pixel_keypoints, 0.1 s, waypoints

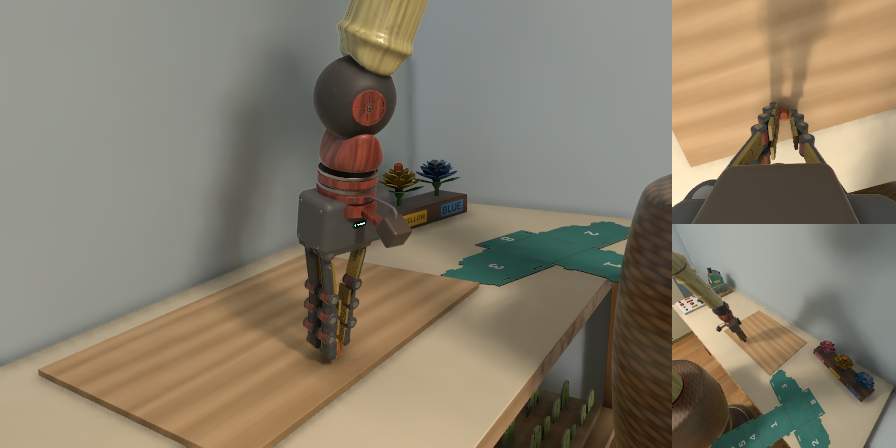R -4 127 726, -8 91 41, 77 -20 60, 17. Base. Camera 350, -5 -97 -26

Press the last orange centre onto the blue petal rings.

R504496490489639498502631485 B500501500
